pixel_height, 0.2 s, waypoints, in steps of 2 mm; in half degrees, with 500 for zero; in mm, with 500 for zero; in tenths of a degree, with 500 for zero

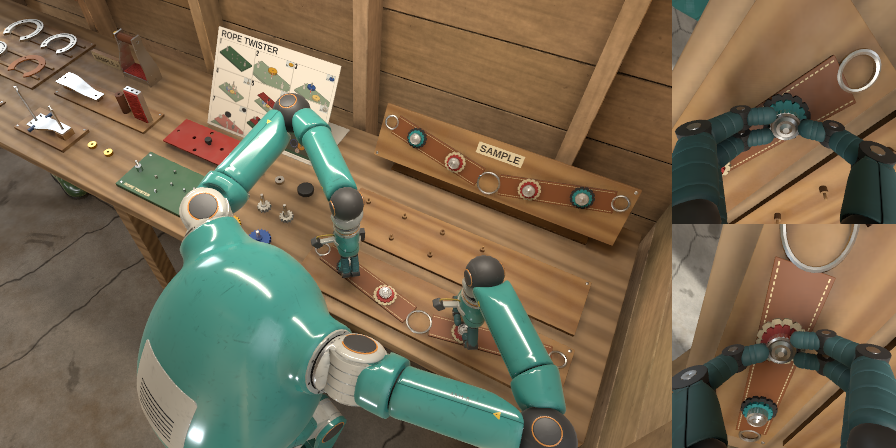R 255 1067 505, 0 100 -1, -3 1 100, 21, tips 0 -23 130, 12 14 131, -12 16 131. L -7 1067 685, -2 100 -1, -18 1 98, 21, tips 0 22 130, 12 -15 131, -12 -17 132. Base. Camera 1949, -2 80 61, 100 3 0

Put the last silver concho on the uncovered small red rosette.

R463329440500593499486t500514493i500489494m500488494 L345264440498594499485t500487493i500511494m500515491 B500500500
